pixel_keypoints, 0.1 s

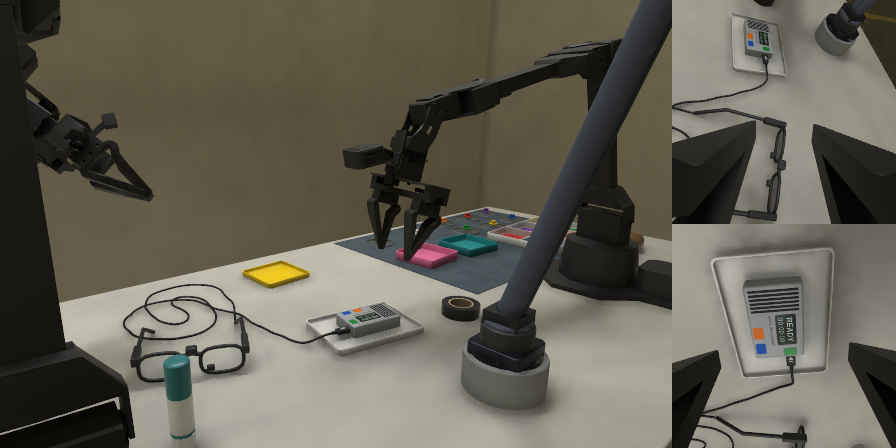R 87 34 730, -22 97 10, 47 20 -86, 66. L -247 -39 613, 78 60 18, 30 -11 -95, 29. Camera 340, 0 -97 -24

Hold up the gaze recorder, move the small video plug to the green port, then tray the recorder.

R576407497542514495573533500 L223365500
